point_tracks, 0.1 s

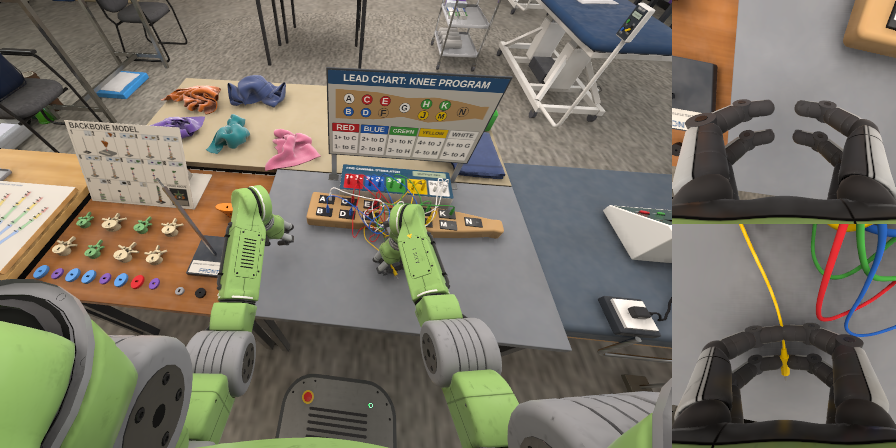R 174 136 858, 0 57 82, 95 -25 17, 0, tips 18 -5 129, 18 4 129, -18 10 128, -18 -9 128. L -188 45 826, -1 34 94, 100 -5 3, 19, tips 19 18 131, 18 -18 131, -18 -18 131, -18 18 131. Base. Camera 1545, 0 -57 -82
0: (396.4, 246.7, 0.759)
1: (386.5, 266.3, 0.856)
2: (392.2, 264.5, 0.859)
3: (0.018, -0.005, 0.129)
4: (0.018, 0.004, 0.129)
5: (-0.018, 0.010, 0.128)
6: (-0.018, -0.009, 0.128)
10: (264.7, 224.4, 0.714)
11: (280.2, 237.3, 0.827)
12: (267.4, 237.9, 0.826)
13: (0.019, 0.018, 0.131)
14: (0.018, -0.018, 0.131)
15: (-0.018, -0.018, 0.131)
16: (-0.018, 0.018, 0.131)
base: (0.000, 0.000, 0.000)

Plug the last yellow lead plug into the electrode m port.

0: (401.0, 250.8, 0.736)
1: (390.3, 270.6, 0.832)
2: (396.2, 268.8, 0.836)
3: (0.019, 0.011, 0.116)
4: (0.018, -0.021, 0.109)
5: (-0.018, -0.015, 0.109)
6: (-0.018, 0.016, 0.110)
10: (264.6, 224.5, 0.713)
11: (280.2, 237.4, 0.826)
12: (267.4, 238.0, 0.825)
14: (0.018, -0.017, 0.131)
